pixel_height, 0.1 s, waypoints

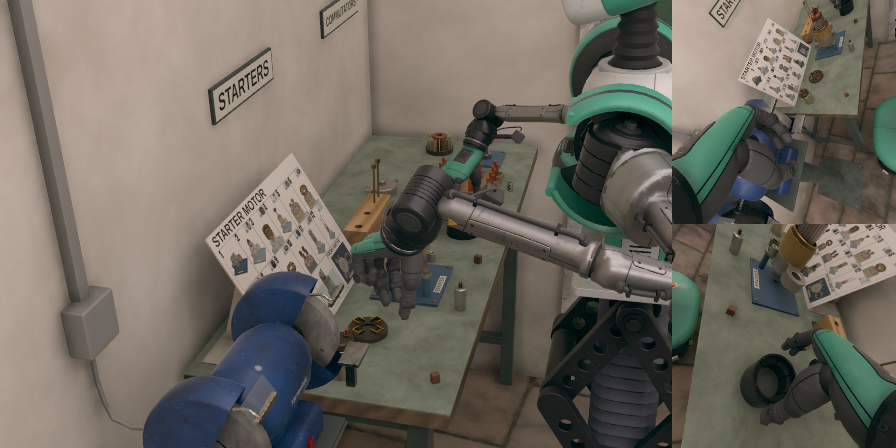R 251 887 1895, 0 100 -1, -75 0 -67, 90, tips 15 -5 125, 24 100 126, 7 99 125, -10 40 66, -22 39 60. L 50 613 1021, 0 100 1, 37 1 -93, 24, tips 15 -27 124, 23 -67 125, 6 -66 125, -10 -41 66, -21 -39 60. Base. Camera 956, -2 44 90, 100 5 0

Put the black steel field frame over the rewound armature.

R462212053500500500499t500500500i500500500m500500500r500501499l500500500 L396301344500500500499t500500500i500500500m500500500l500500500 B500500500
